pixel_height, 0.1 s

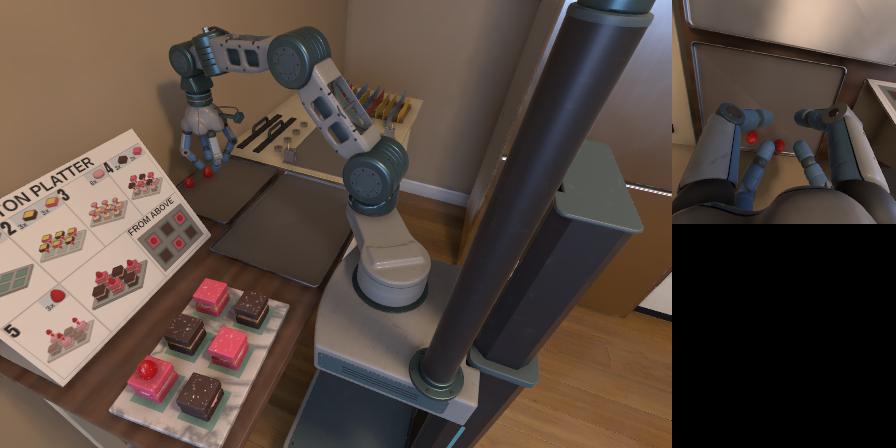R -311 527 852, 1 100 -1, -84 0 -54, 45, tips 0 -32 157, 32 0 158, 0 32 158, -32 0 157. Base. Camera 645, 3 66 75, 100 -5 0

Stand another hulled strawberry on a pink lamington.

R209155100501509500499t500499500i500500500m500500500r500500500 B500500500
